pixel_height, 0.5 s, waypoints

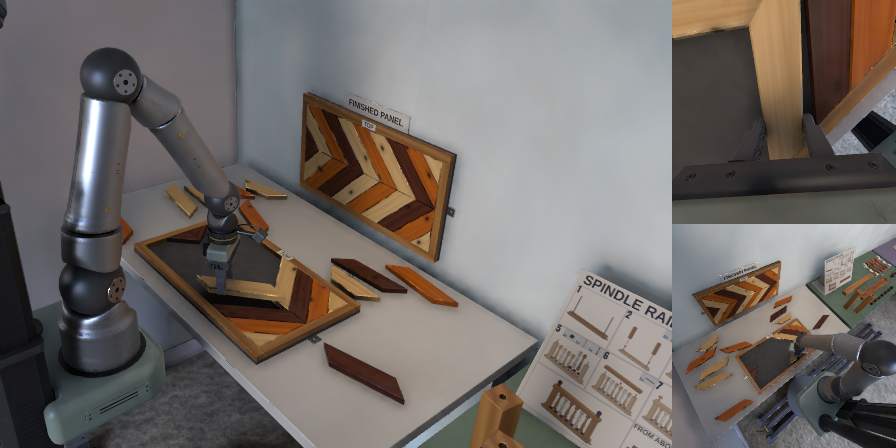R -205 841 1198, 0 100 0, -12 1 -99, 43. Base. Camera 888, 3 49 87, 100 -6 0

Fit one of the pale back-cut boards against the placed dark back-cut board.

R220283041500500501490 B500500500
